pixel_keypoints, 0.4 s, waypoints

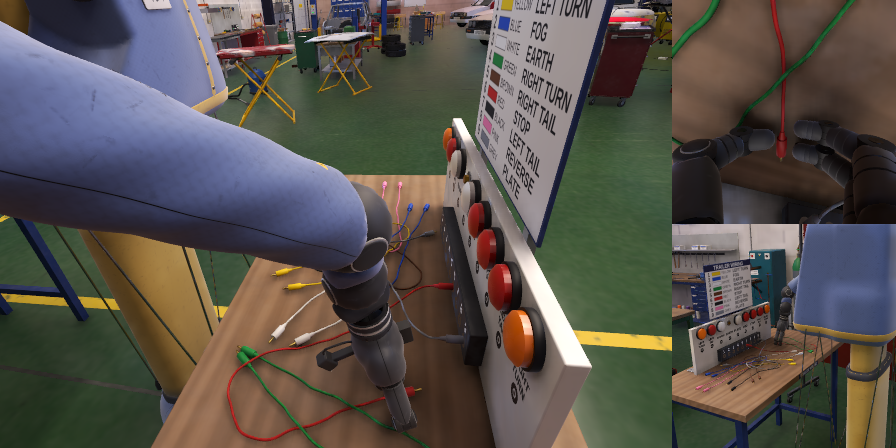R 94 271 564, 27 79 55, -19 -51 84, 21, tips 0 -22 158, 15 20 159, -15 21 160. Base. Camera 538, -6 -85 -53

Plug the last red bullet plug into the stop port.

R542687502561767511554742493t500506500i500494501m500492500 B500500500
